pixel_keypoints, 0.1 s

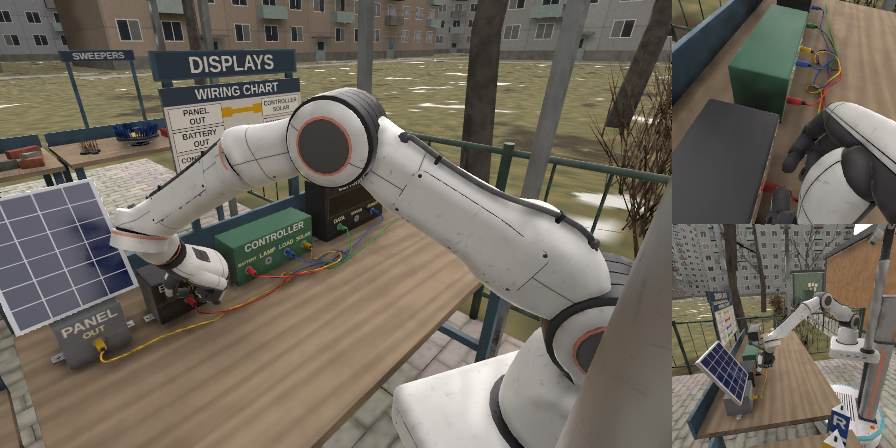R -345 172 859, -38 73 56, 76 -10 64, 9, tips 24 45 154, 25 89 156, 9 62 105, -14 57 94, -30 56 85. Base. Camera 594, -1 -90 -44

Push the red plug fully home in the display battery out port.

R365559509351609512360606506i500499500m500500500r500500500l500500500
